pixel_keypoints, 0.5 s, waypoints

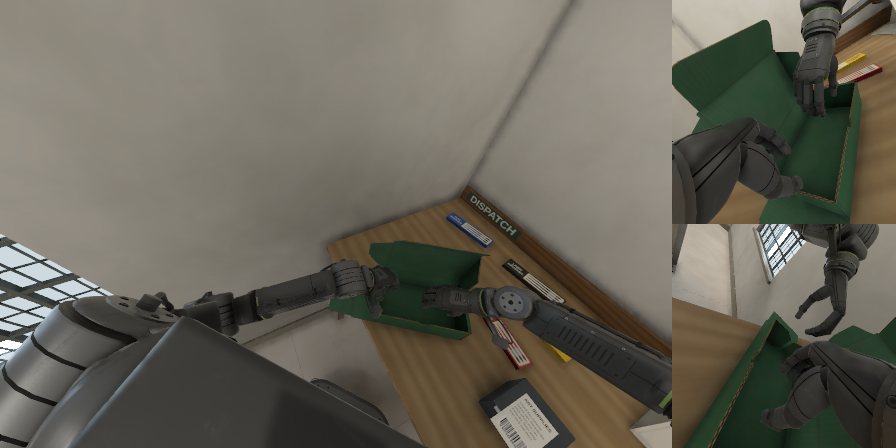R 285 239 627, 1 53 85, -93 -30 20, 50, tips 13 8 105, 18 71 105, 3 71 105, -10 71 102, -23 73 92. L 143 194 631, 19 68 71, -79 54 -30, 30, tips 13 -18 105, 18 -60 106, 3 -61 105, -11 -61 102, -23 -62 92. Base. Head 24 49. Camera 731, 0 -65 -76

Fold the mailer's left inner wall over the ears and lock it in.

R603624631600645610577633606t500500500i500500500m500500500r500500500l500500500 L536550529531586541544580523t500500500i500500500m500501500r500500500l500500500 B500500500
